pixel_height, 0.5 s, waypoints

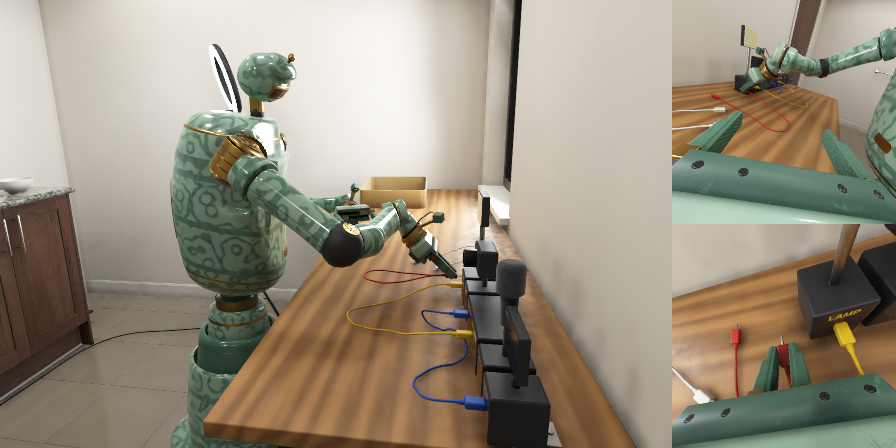R 290 423 1152, 68 71 -15, -22 0 -97, 15. L 67 353 1455, 21 7 -97, -98 0 -21, 110. Base. Camera 468, -1 24 97, 100 3 0

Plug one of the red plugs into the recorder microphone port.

R434271076500500501485 L359221115500499499500 B500500500
